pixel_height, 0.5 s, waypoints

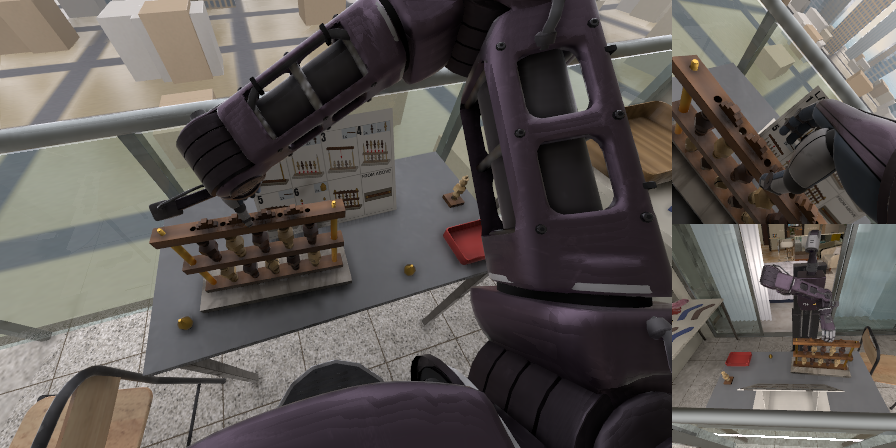R -161 328 268, 0 100 0, -47 0 89, 48, tips 12 9 105, 18 72 105, 3 69 106, -11 64 102, -23 59 91. Base. Head -15 54. Camera 624, 0 81 58, 100 0 0

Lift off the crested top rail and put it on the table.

R249222252i500500500m500500500r500500500l500502500 B500500500
